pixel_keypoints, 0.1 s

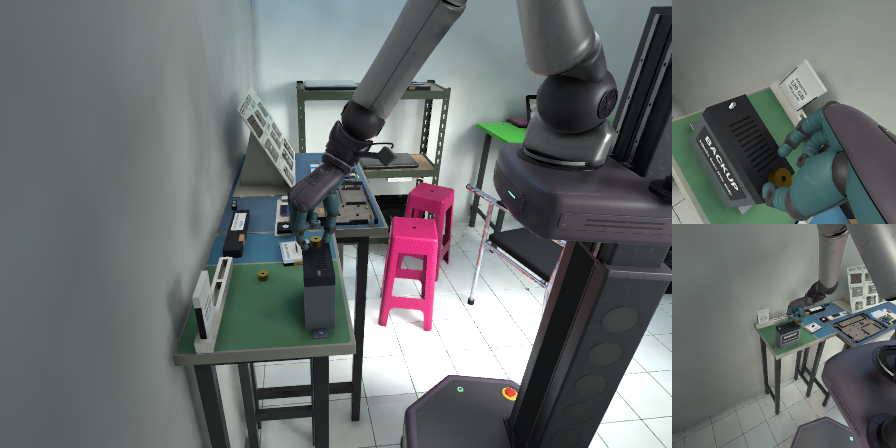R -39 30 734, -1 88 47, -82 26 -51, 18, tips 16 23 125, 16 69 125, 6 44 74, -10 41 66, -21 39 59. Base. Camera 502, 1 -88 -47

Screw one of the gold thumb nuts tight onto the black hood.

R478429514486515511471523515t500502500i500500500m500500500r500500499l500500500
